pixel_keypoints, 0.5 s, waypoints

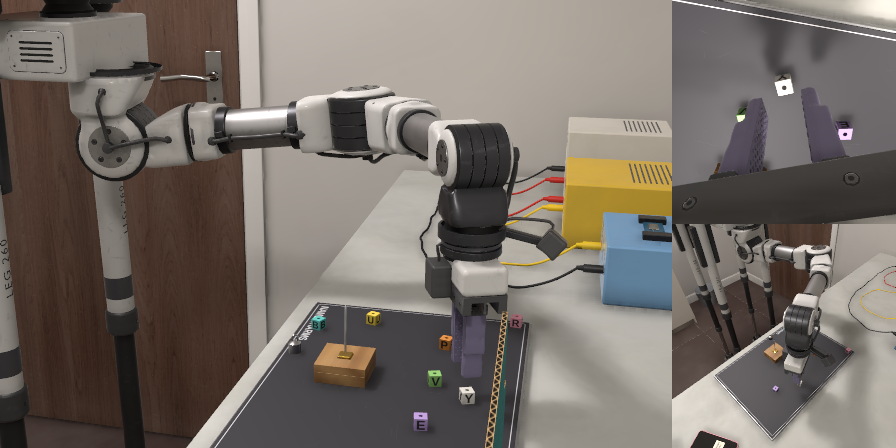R 141 145 955, 1 96 29, 14 29 -95, 28. Camera 482, 0 -96 -29

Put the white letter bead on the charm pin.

R633588510622726509635756510
